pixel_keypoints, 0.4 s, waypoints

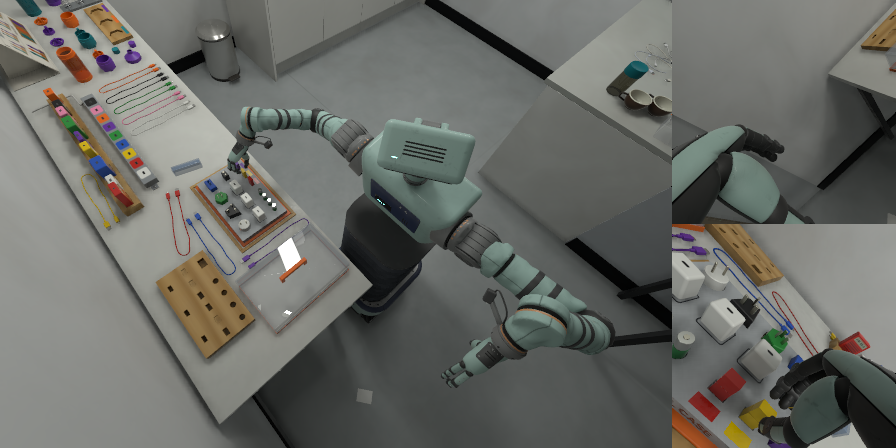R -349 -205 1132, -6 43 90, -77 56 -32, 18, tips 13 22 104, 20 53 105, 5 53 105. L 270 296 668, -6 44 90, 72 -60 34, 81, tips 13 10 103, 18 -89 104, 3 -90 105. Base. Camera 1019, 6 -44 -90

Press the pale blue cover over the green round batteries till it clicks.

R379370471398402473378407474t500487500i500517500m500517500 L650697500 B500500500
